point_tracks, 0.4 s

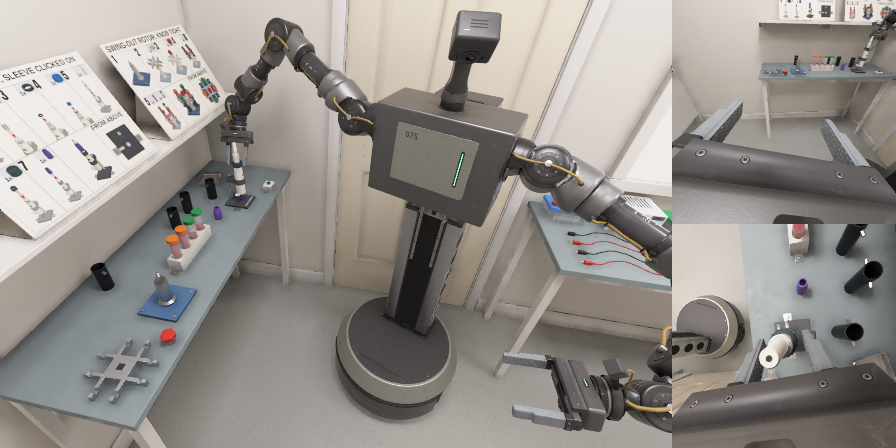R -384 -241 1339, -8 97 22, -100 -9 4, 50. L 325 289 627, -95 -3 30, 29 -40 87, 110. Base. Camera 828, 4 -79 -61
0: (236.6, 129.3, 1.313)
1: (245.1, 161.8, 1.338)
2: (227.4, 160.4, 1.341)
10: (591.2, 393.8, 0.591)
11: (508.3, 355.8, 0.684)
12: (520.1, 413.3, 0.570)
base: (0.000, 0.000, 0.000)

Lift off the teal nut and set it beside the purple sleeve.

0: (240.4, 129.9, 1.310)
1: (243.8, 163.2, 1.329)
2: (228.7, 159.3, 1.349)
10: (591.1, 393.8, 0.591)
11: (508.2, 355.8, 0.684)
12: (520.0, 413.3, 0.570)
